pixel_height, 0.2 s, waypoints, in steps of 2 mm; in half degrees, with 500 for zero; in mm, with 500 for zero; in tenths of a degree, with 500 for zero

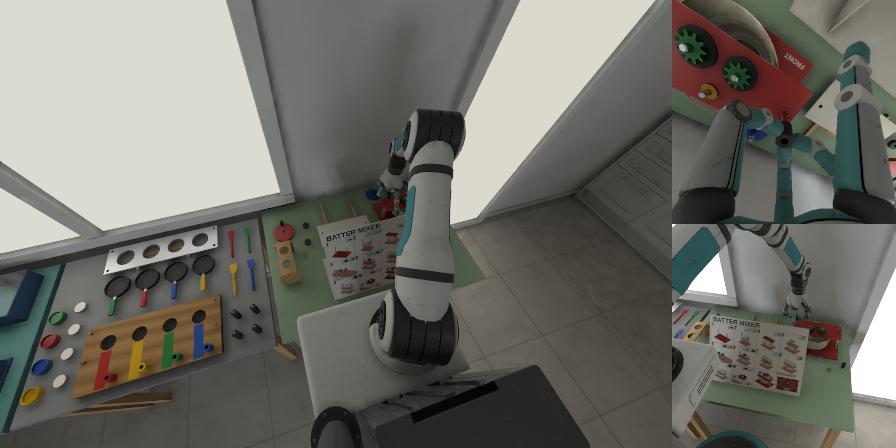R 233 825 708, 0 100 0, -100 0 9, 15, tips 0 -15 132, 97 -32 142, 9 13 132, -8 12 132, -90 -30 145. Base. Camera 1794, 0 83 56, 100 0 0

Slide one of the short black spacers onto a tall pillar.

R387195482500500500486t500506496i502499498m496494496r503497497l500500500 B500500500
